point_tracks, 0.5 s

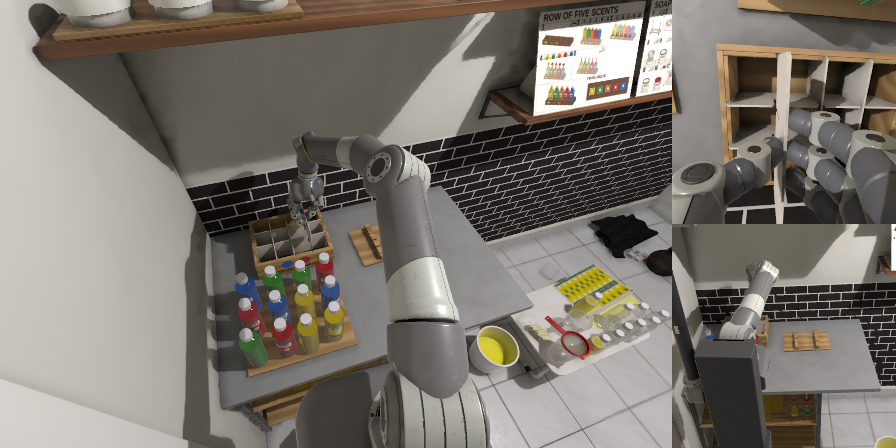R -110 -33 1116, -11 68 73, -95 14 -27, 0, tips 0 -11 175, 30 9 178, 0 10 177, -30 10 177. Base. Camera 1028, 0 -65 -76
0: (305.7, 188.3, 1.028)
1: (307.0, 213.3, 1.118)
2: (301.5, 214.0, 1.113)
3: (0.000, -0.011, 0.175)
4: (0.030, 0.009, 0.178)
5: (0.000, 0.010, 0.177)
6: (-0.030, 0.010, 0.177)
base: (0.000, 0.000, 0.000)

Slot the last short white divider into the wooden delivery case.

0: (306.4, 190.1, 1.033)
1: (307.3, 214.8, 1.123)
2: (301.8, 215.5, 1.118)
3: (0.000, 0.011, 0.163)
4: (0.030, -0.004, 0.172)
5: (0.000, -0.001, 0.173)
6: (-0.030, -0.002, 0.173)
